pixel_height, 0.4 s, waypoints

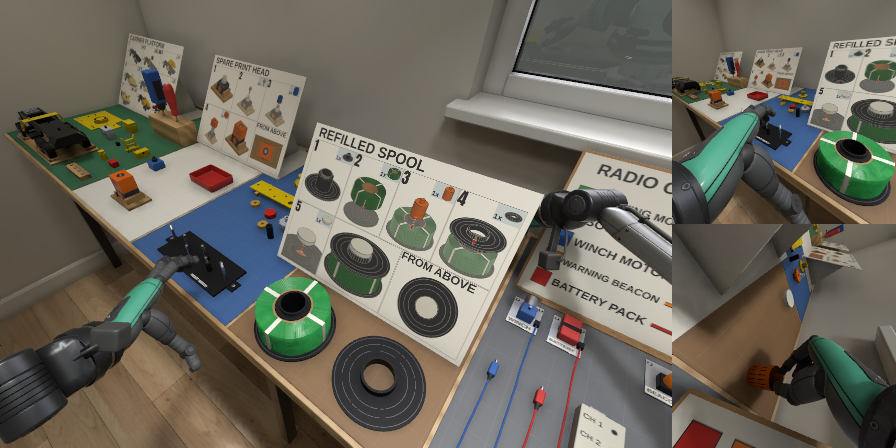R 371 457 536, 33 84 42, -79 0 62, 2, tips 15 34 125, 15 60 126, 6 43 74, -10 40 66, -22 39 59. L -208 428 308, 54 75 39, 27 29 -92, 96, tips 15 37 106, 21 -130 107, 4 -131 108, -12 -131 104, -30 -124 85. Base. Camera 520, 1 63 77, 100 -1 0

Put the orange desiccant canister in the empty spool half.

R504228072500501500498t501509496i502489496m500500496r500500496l501501497 L200308092499500500500t500500500i500500500m500500499r500499499l500498499 B500500500
